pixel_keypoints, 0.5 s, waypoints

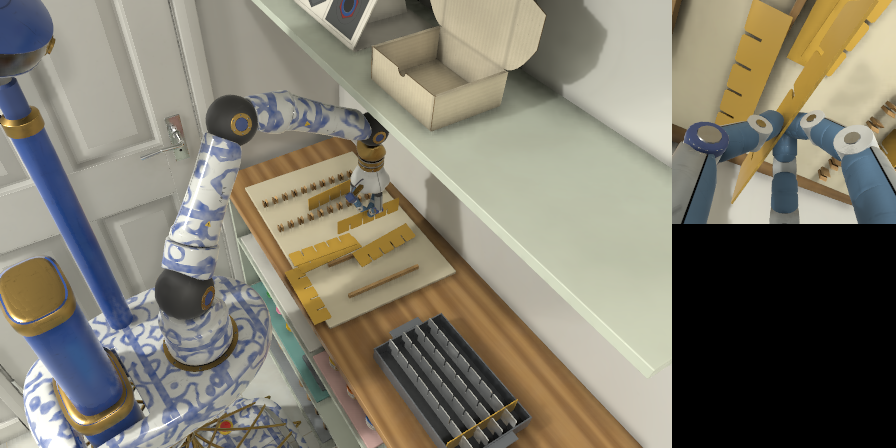R 82 -35 1416, 1 69 73, -47 -64 61, 0, tips 0 -9 146, 5 4 146, -6 4 146. Base. Camera 1126, -1 -70 -72

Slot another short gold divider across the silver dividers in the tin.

R568502405568562408561550413t500516491i481488486m519488486 B500500500
